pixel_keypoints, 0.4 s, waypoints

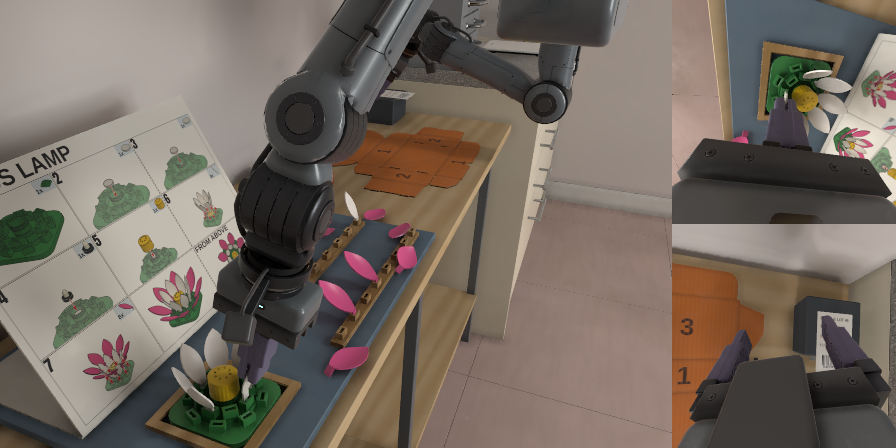R 113 -383 1567, -47 52 71, 19 -72 67, 94. L -89 153 625, -22 82 53, -88 -40 25, 2. Base. Camera 512, 0 -89 -46

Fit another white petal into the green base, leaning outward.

R565240499 L435594506411712505425723507 B500500500
